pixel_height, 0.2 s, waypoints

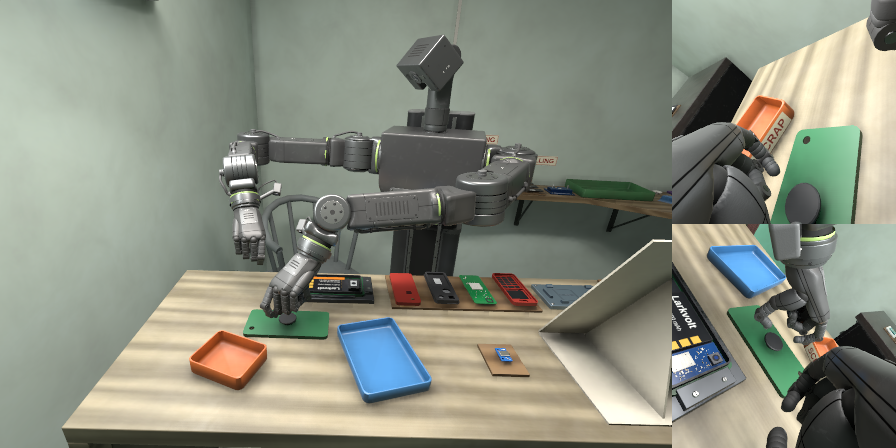R -160 370 671, 0 100 1, 33 1 -94, 7, tips 14 25 90, 15 53 91, 5 36 63, -8 33 56, -18 33 50. L -82 409 549, -1 100 0, 72 1 69, 27, tips 13 -12 91, 13 -66 91, 5 -37 62, -8 -34 55, -18 -32 50. Base. Camera 441, 1 38 92, 100 -2 0

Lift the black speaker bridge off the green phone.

R258260071499500500499t500500500i500500500m500500501r500500500l500500500 L297293061500488500501t500500500i500500501m500500499r500500500l500500500 B500500500
